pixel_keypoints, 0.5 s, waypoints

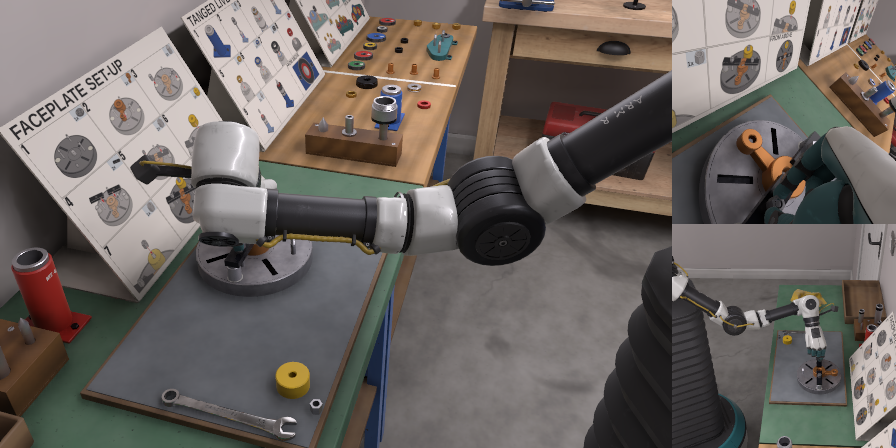R -139 22 902, 0 81 59, 0 -59 81, 1, tips 16 35 124, 16 58 125, 7 45 63, -10 42 56, -22 42 51. Base. Camera 633, 0 -81 -58

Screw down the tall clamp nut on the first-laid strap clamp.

R396412498405524500404514496t499500500i500499500m500500500r500499500l501499501 B500500500
